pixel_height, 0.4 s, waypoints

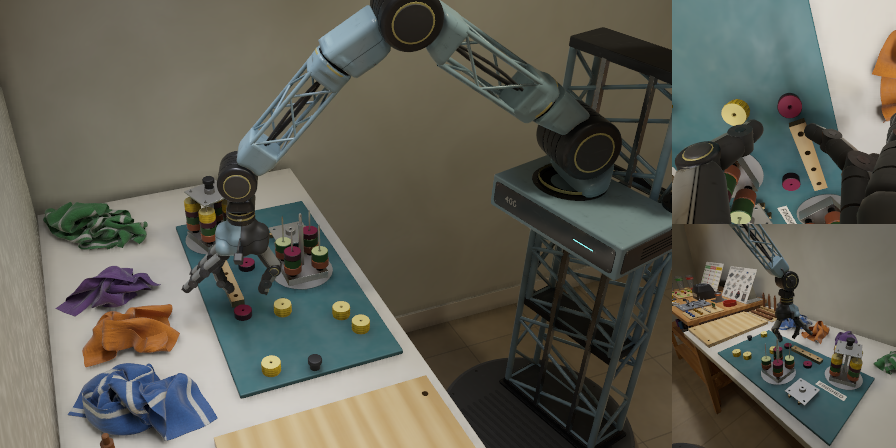R -202 1016 1306, -1 100 0, -100 -1 3, 52, tips 0 -39 176, 30 125 157, 0 37 178, -30 119 162. Camera 1104, 0 55 84, 100 0 0

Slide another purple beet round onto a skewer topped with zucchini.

R240292075500499501501t500500500i500500501m500500500r500501498
